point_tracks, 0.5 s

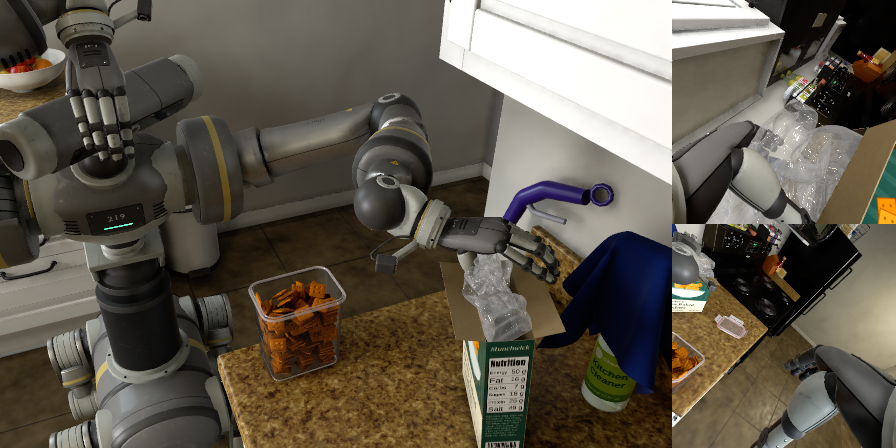R -272 -111 744, -1 84 54, 39 50 -77, 81, tips 13 -10 103, 18 89 104, 3 90 105, -11 90 102, -24 88 86. L 229 77 754, 64 73 26, -65 31 69, 81, tips 13 13 102, 18 -89 104, 4 -90 105, -11 -89 102, -24 -85 87. Camera 1637, 0 -84 -55
0: (99.1, 39.1, 0.678)
1: (115.2, 120.3, 0.783)
2: (123.8, 151.5, 0.705)
3: (0.013, -0.010, 0.103)
4: (0.018, 0.089, 0.104)
5: (0.003, 0.090, 0.105)
6: (-0.011, 0.090, 0.102)
7: (-0.024, 0.088, 0.086)
10: (460.0, 215.1, 0.723)
11: (482.2, 292.7, 0.789)
12: (549.9, 273.5, 0.720)
13: (0.013, 0.013, 0.102)
14: (0.018, -0.089, 0.104)
15: (0.004, -0.090, 0.105)
16: (-0.011, -0.089, 0.102)
17: (-0.024, -0.085, 0.087)

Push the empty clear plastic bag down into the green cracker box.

0: (99.1, 38.8, 0.679)
1: (115.2, 120.1, 0.783)
2: (123.8, 151.2, 0.705)
10: (463.3, 205.3, 0.712)
11: (479.1, 286.5, 0.779)
12: (550.6, 266.4, 0.716)
13: (0.013, 0.011, 0.103)
16: (-0.010, -0.090, 0.102)
17: (-0.024, -0.088, 0.086)
